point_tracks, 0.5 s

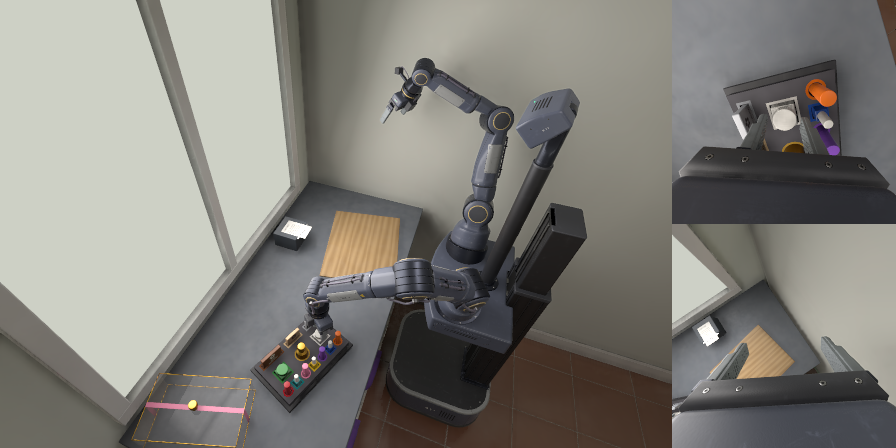R 225 -424 1383, -30 38 87, 77 -44 46, 105. L -55 360 1205, 0 71 70, 48 61 -63, 47. Base. Camera 1169, 0 -72 -70
0: (407.5, 92.8, 1.279)
1: (381.3, 119.2, 1.355)
2: (403.6, 109.7, 1.412)
10: (317.6, 309.9, 1.121)
11: (323.3, 337.0, 1.184)
12: (314.5, 321.3, 1.226)
base: (0.000, 0.000, 0.000)

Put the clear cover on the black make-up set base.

0: (407.6, 92.7, 1.279)
1: (381.4, 119.2, 1.355)
2: (403.6, 109.7, 1.412)
10: (306.3, 297.3, 1.061)
11: (319.8, 318.8, 1.143)
12: (302.5, 309.7, 1.167)
